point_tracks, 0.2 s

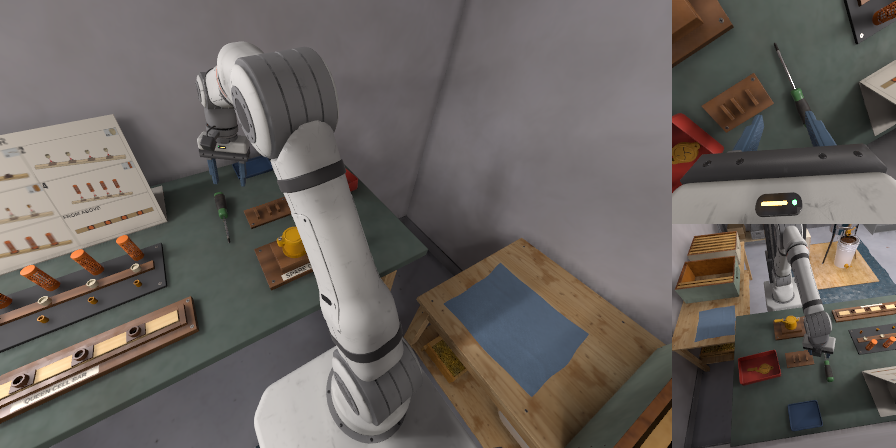R -289 -120 706, -15 74 65, -99 -6 -15, 60. Camera 562, 0 -68 -73
0: (222.7, 136.4, 0.627)
1: (243.9, 180.2, 0.712)
2: (213.0, 177.5, 0.700)

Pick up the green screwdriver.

0: (200.1, 135.3, 0.647)
1: (228.8, 173.7, 0.741)
2: (198.6, 177.5, 0.722)
